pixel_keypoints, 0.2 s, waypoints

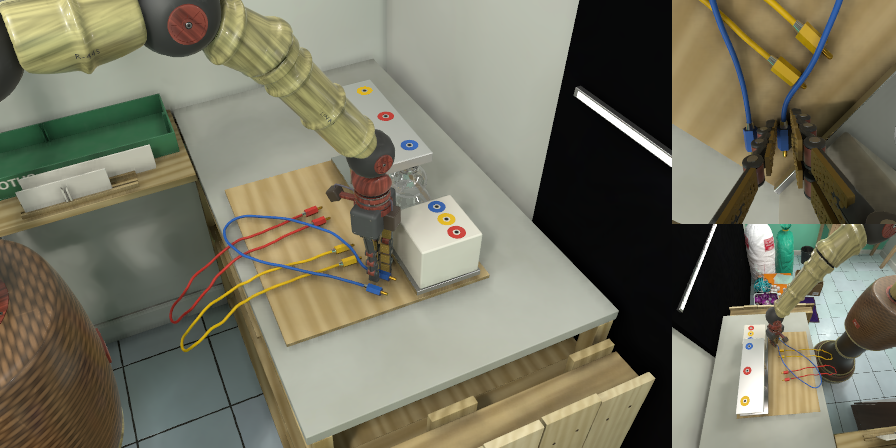R 80 87 1226, 8 74 67, 46 -62 63, 16. Camera 1773, -6 -73 -68

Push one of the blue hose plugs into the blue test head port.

R537487488534559496539549488
